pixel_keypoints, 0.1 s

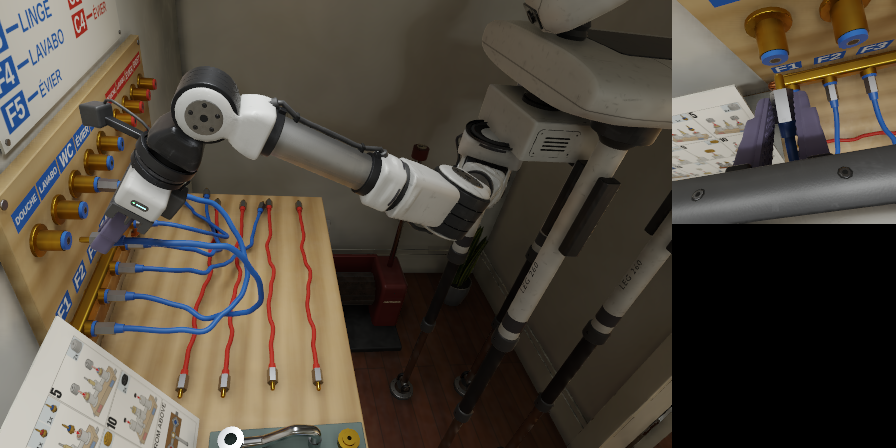R -288 15 540, -68 64 37, -13 -60 79, 18. Camera 709, 12 -79 -60

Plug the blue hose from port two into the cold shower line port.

R307419498256524511261509485
